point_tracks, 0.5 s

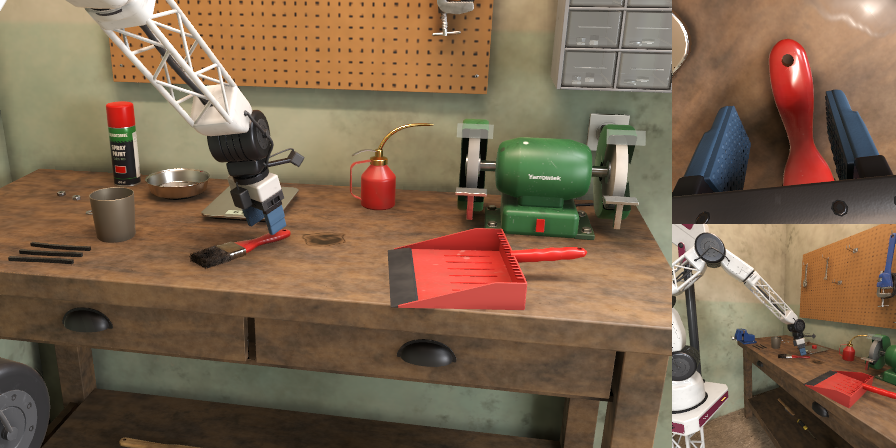R -139 -6 1467, 21 82 53, 70 25 -67, 56. Camera 551, 0 -94 -35
0: (248.3, 167.3, 1.404)
1: (252.7, 215.1, 1.493)
2: (277.2, 224.6, 1.442)

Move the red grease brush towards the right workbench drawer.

0: (251.7, 172.5, 1.408)
1: (255.9, 219.8, 1.496)
2: (280.4, 229.5, 1.445)
